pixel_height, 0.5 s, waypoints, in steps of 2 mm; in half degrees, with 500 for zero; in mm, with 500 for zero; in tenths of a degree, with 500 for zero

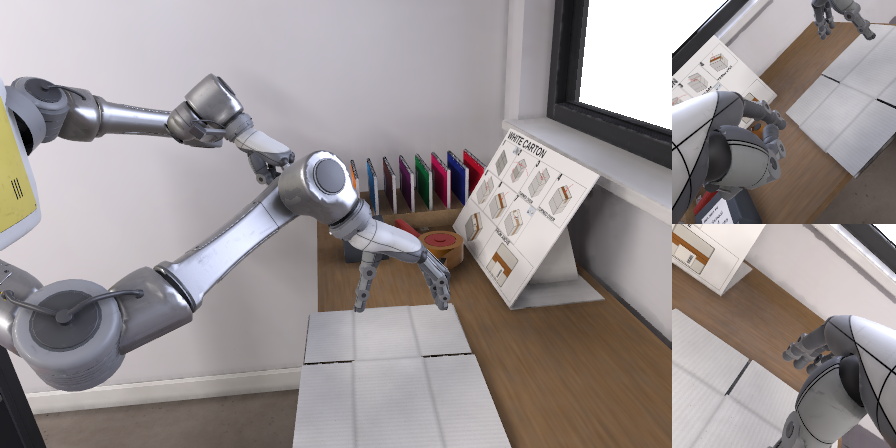R 62 408 665, 0 100 1, 100 0 4, 104, tips 9 -10 133, 25 113 135, 7 113 136, -11 113 131. L -148 327 932, 0 100 0, -97 0 26, 0, tips 27 -86 102, 31 -119 131, 5 -43 70, -11 -40 63. Base. Camera 1365, -3 38 92, 100 9 0

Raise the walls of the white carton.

R402416458499519501499t500500500i500501500m500500500r500500500 L275200519500500500500t500501500i500500500m501500500r500500501 B499499500
